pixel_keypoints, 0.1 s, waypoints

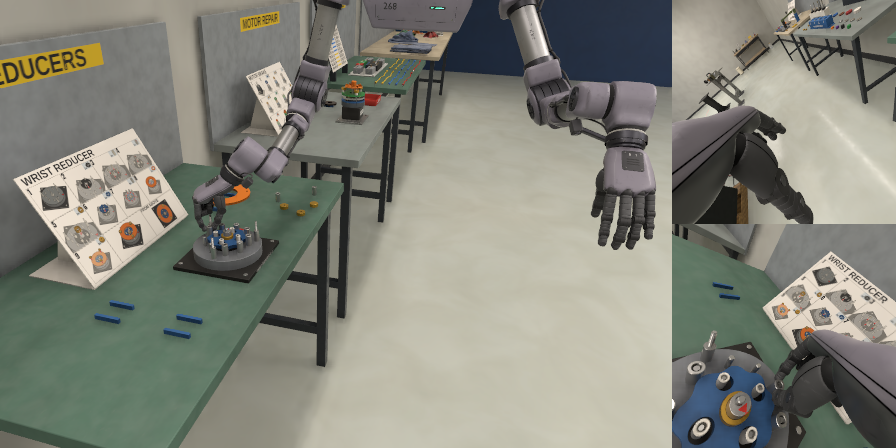R -340 4 1309, -9 90 43, -96 3 -27, 2, tips 15 34 124, 21 58 126, 5 45 63, -12 42 56, -28 40 51. L 478 2 875, -3 89 46, 25 -44 86, 96, tips 15 12 123, 26 -105 124, 5 -106 125, -16 -106 122, -40 -102 103. Base. Camera 692, 3 -89 -46

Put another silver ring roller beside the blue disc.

R371440501375502501370503502t503510497i499489496r500500500l500500500 L783406500 B500500500
